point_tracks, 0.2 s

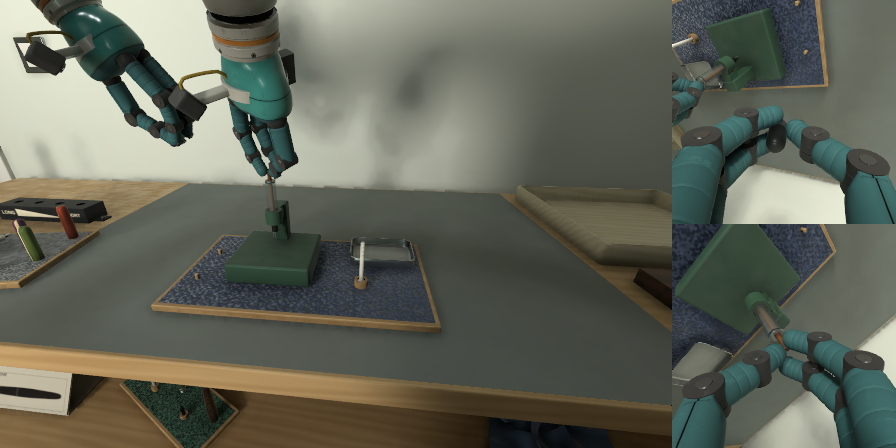R -86 -79 388, -4 58 81, -67 -62 41, 0, tips 0 -7 145, 12 7 146, -12 3 145. L -227 -127 404, 43 74 52, -86 15 50, 2, tips 0 9 145, 12 -9 146, -12 -10 147. Base. Head 8 25. Camera 1058, 0 -91 -42
0: (253.6, 75.3, 0.290)
1: (275.0, 168.5, 0.384)
2: (266.4, 160.5, 0.392)
3: (0.000, -0.007, 0.145)
4: (0.012, 0.007, 0.146)
5: (-0.012, 0.003, 0.145)
10: (99.1, 40.3, 0.342)
11: (167.8, 134.3, 0.409)
12: (176.7, 129.5, 0.398)
13: (0.000, 0.009, 0.145)
14: (0.012, -0.009, 0.146)
15: (-0.012, -0.010, 0.147)
base: (0.000, 0.000, 0.000)
head: (0.140, 0.435)

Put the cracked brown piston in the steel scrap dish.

0: (253.1, 73.1, 0.289)
1: (274.9, 167.0, 0.383)
2: (266.3, 159.0, 0.391)
3: (0.000, -0.001, 0.142)
4: (0.012, 0.001, 0.144)
5: (-0.012, 0.002, 0.145)
10: (99.2, 40.1, 0.342)
11: (168.2, 134.0, 0.408)
12: (176.5, 129.5, 0.399)
13: (0.000, 0.004, 0.143)
14: (0.012, -0.005, 0.145)
15: (-0.012, -0.005, 0.144)
